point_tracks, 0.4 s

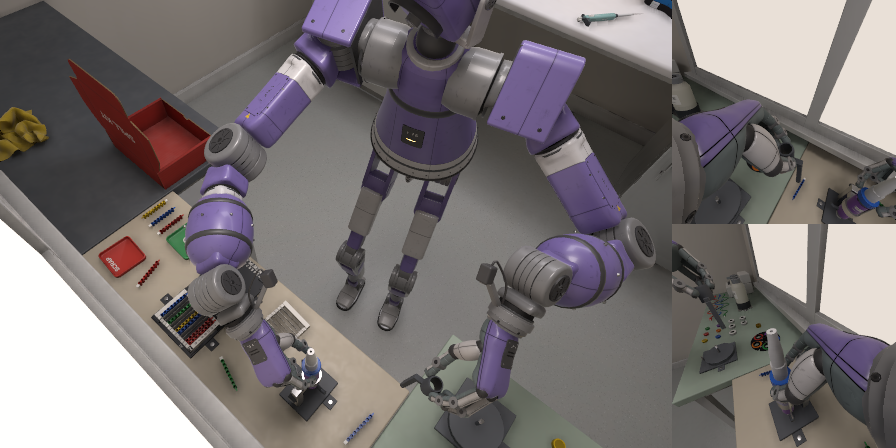R -49 255 749, 58 35 73, 17 83 -53, 22, tips 15 22 124, 15 72 125, 7 45 62, -10 43 55. L 154 245 635, -68 46 57, -10 -83 55, 21, tips 16 -29 125, 21 -64 125, 4 -64 125, -12 -60 122. Base. Camera 1737, 4 -55 -83
0: (260.4, 356.4, 0.662)
1: (306.4, 352.6, 0.760)
2: (309.5, 375.8, 0.738)
3: (0.015, 0.022, 0.124)
4: (0.015, 0.072, 0.125)
5: (0.007, 0.045, 0.062)
6: (-0.010, 0.043, 0.055)
10: (507.1, 361.8, 0.567)
11: (432.1, 369.4, 0.646)
12: (438.4, 396.9, 0.624)
13: (0.016, -0.029, 0.125)
14: (0.021, -0.064, 0.125)
15: (0.004, -0.064, 0.125)
16: (-0.012, -0.060, 0.122)
base: (0.000, 0.000, 0.000)

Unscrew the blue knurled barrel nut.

0: (266.1, 330.9, 0.685)
1: (313.9, 350.6, 0.763)
2: (304.0, 374.9, 0.739)
3: (0.015, 0.019, 0.124)
4: (0.015, 0.076, 0.126)
5: (0.007, 0.044, 0.068)
6: (-0.010, 0.041, 0.060)
10: (507.2, 361.8, 0.567)
11: (433.3, 374.3, 0.642)
12: (437.3, 391.8, 0.628)
13: (0.017, -0.038, 0.123)
14: (0.020, -0.059, 0.123)
15: (0.005, -0.062, 0.124)
